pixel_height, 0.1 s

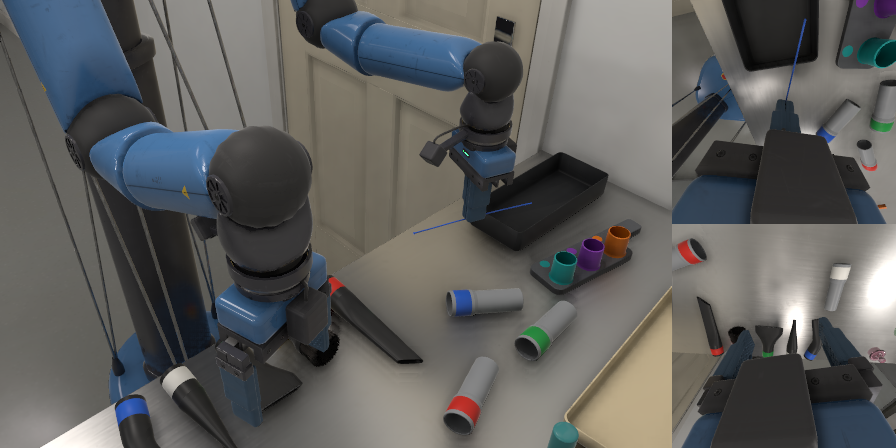R -62 496 400, 0 100 0, -57 0 -82, 94. L 191 594 772, 1 100 1, 34 1 -94, 0. Base. Camera 672, -1 62 78, 100 2 0

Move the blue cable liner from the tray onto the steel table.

R282370176 L449227070500511501501 B500500500
